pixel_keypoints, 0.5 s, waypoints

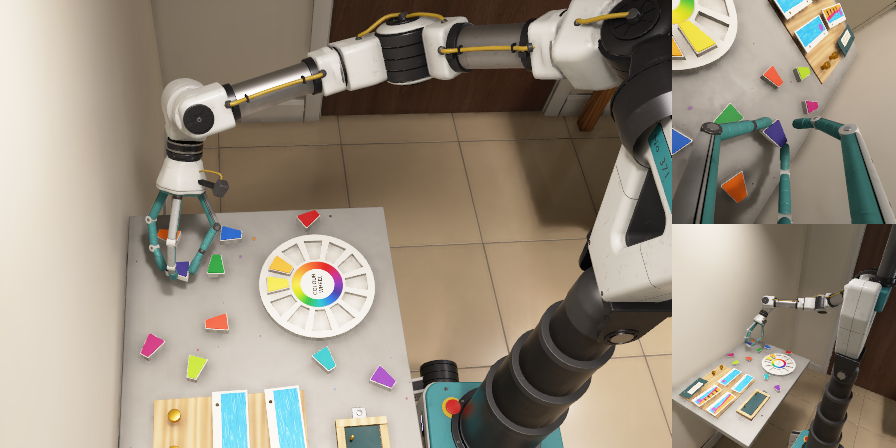R -279 79 1329, -13 94 33, -86 5 -50, 39, tips 0 -28 200, 19 11 198, -23 15 200. Base. Camera 1251, 9 -53 -84

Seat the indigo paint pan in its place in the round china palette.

R475491492466583493443579501t500505499i500500500m505494499 B500500500
